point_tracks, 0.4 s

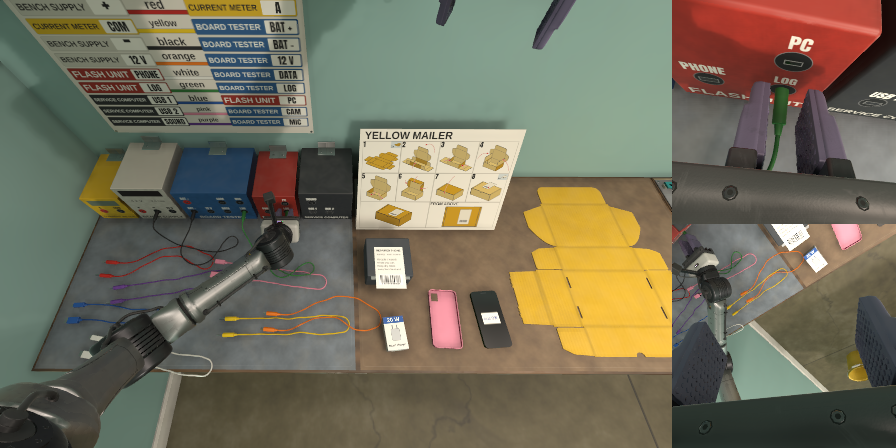R 172 -224 329, 0 48 88, 90 38 -21, 94. L -145 -22 872, 0 -48 88, 100 1 0, 22. Base. Camera 823, 0 -48 -88
0: (568.8, -160.0, 0.223)
1: (442.5, 3.9, 0.340)
2: (549.1, 28.7, 0.317)
10: (277.3, 236.9, 0.766)
11: (291.7, 215.3, 0.872)
12: (277.1, 215.1, 0.872)
base: (0.000, 0.000, 0.000)

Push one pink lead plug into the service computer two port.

0: (568.3, -159.6, 0.224)
1: (442.3, 4.1, 0.341)
2: (548.8, 28.9, 0.317)
10: (270.2, 239.5, 0.713)
11: (278.2, 215.4, 0.819)
12: (262.6, 218.3, 0.815)
